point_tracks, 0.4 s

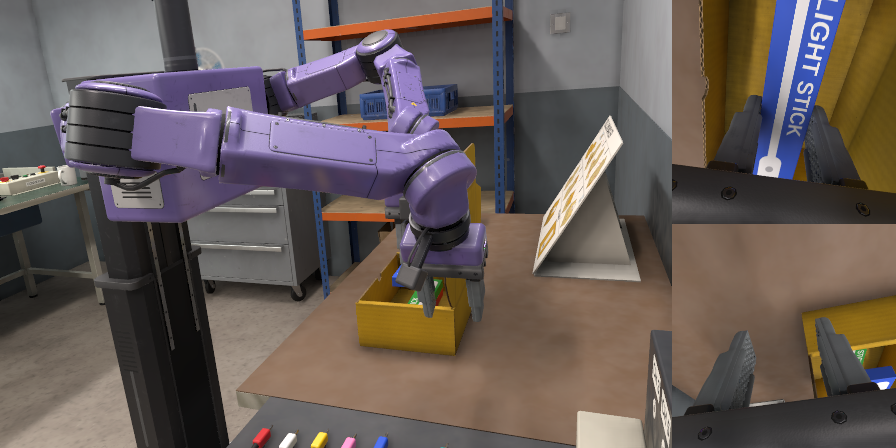R 153 107 729, 23 78 58, -92 -2 40, 52. L 142 56 961, 9 96 27, 93 2 -38, 37. Base. Camera 443, -9 -96 -27
0: (441.0, 234.1, 0.659)
1: (480.2, 307.0, 0.715)
2: (425.2, 302.7, 0.743)
10: (413.9, 187.4, 0.929)
11: (434.1, 256.0, 0.950)
12: (401.4, 254.7, 0.972)
base: (0.000, 0.000, 0.000)

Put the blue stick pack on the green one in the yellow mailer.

0: (440.9, 234.1, 0.659)
1: (480.1, 307.0, 0.715)
2: (425.2, 302.7, 0.743)
10: (414.9, 203.9, 0.936)
11: (434.4, 271.5, 0.958)
12: (403.1, 269.9, 0.979)
